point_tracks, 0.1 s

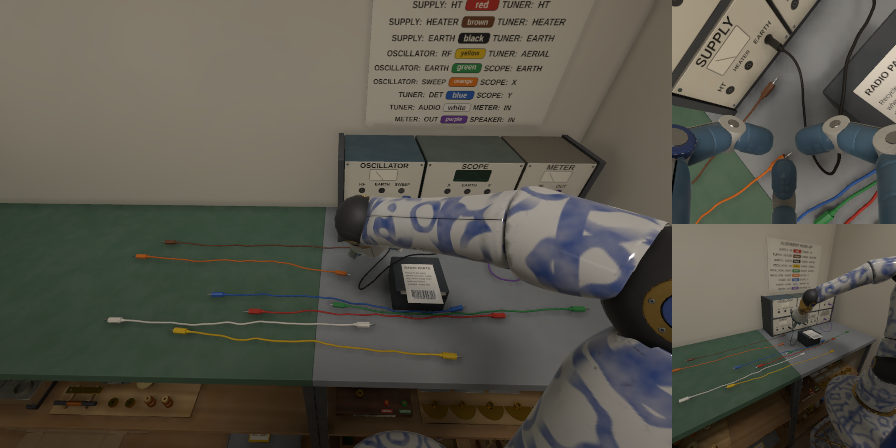R 88 37 688, 21 17 96, 16 97 -20, 18, tips 0 -17 133, 15 9 133, -15 9 133. Base. Head 1 39. Camera 620, 0 -78 -63
0: (368.1, 231.9, 0.573)
1: (372.4, 231.1, 0.692)
2: (375.4, 247.6, 0.684)
3: (0.000, -0.017, 0.133)
4: (0.015, 0.009, 0.133)
5: (-0.015, 0.009, 0.133)
base: (0.000, 0.000, 0.000)
head: (0.020, 0.680)

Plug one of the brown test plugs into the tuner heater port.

0: (368.0, 232.0, 0.573)
1: (372.3, 231.1, 0.692)
2: (375.4, 247.7, 0.684)
4: (0.016, 0.009, 0.132)
5: (-0.015, 0.009, 0.132)
base: (0.001, 0.040, 0.000)
head: (0.020, 0.682)
